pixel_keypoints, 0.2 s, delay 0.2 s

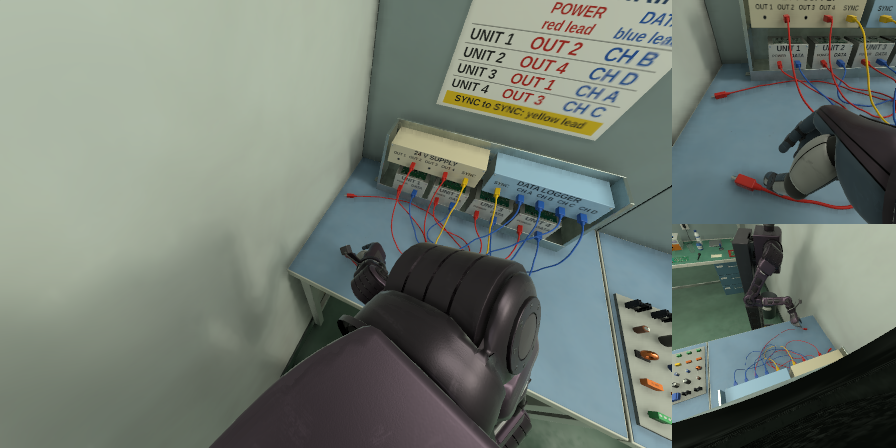R 68 80 667, -41 8 91, 79 -48 39, 15, tips 13 20 104, 13 59 105, 5 37 62, -9 34 55, -18 33 50. Base. Head -45 55. Camera 1525, 0 -57 -82

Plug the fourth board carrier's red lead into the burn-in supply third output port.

R539554527515551530522545523t500500500i500500500m500500500r500500500l500500500 B500500500 E500500
